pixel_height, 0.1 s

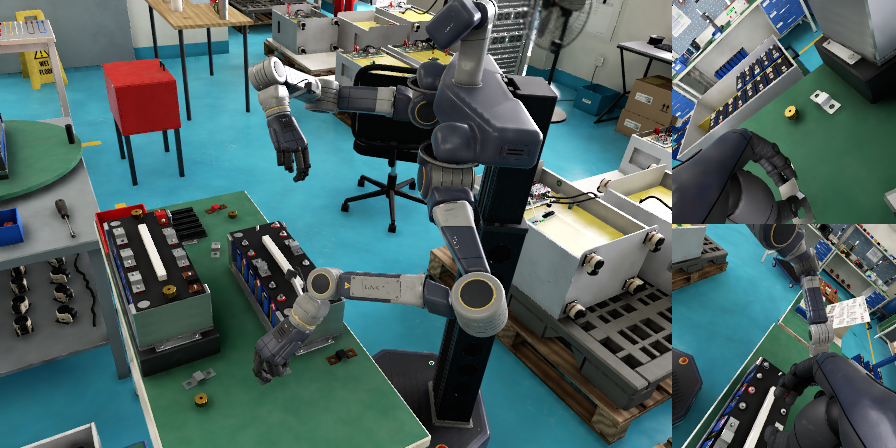R -65 618 1156, 2 100 2, 50 0 -87, 29, tips 16 25 124, 24 69 125, 6 69 125, -10 40 66, -22 39 60. L -82 902 787, 0 100 0, 85 0 53, 15, tips 15 -32 124, 24 -61 125, 7 -61 125, -10 -41 57, -22 -41 52. Base. Camera 962, 3 55 83, 100 -6 0

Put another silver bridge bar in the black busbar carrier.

R294171345500500500499t500500500i500500500m500500500r500500499l500500500 L273367068500500500486t500490497i499504499m500505498r500500500l500500500 B500500500
